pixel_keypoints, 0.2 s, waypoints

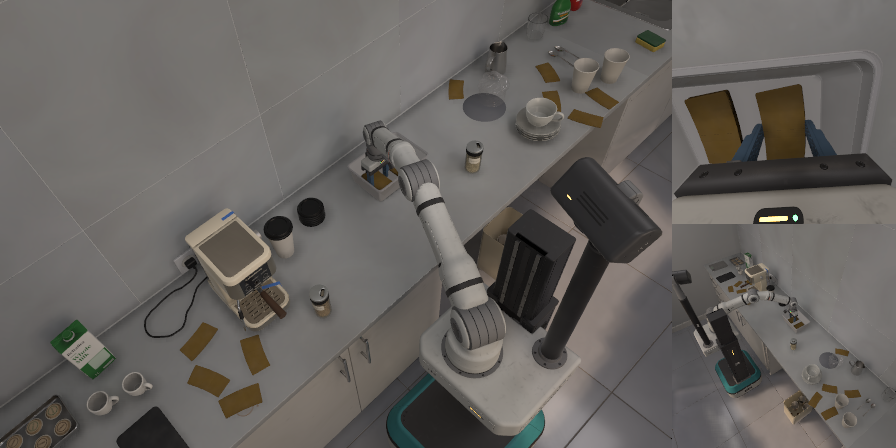R 152 -162 1994, 10 60 80, -75 57 -33, 58. Base. Camera 1534, -11 -59 -80

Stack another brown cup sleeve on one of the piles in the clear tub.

R539396500547424499534439501 B500500500
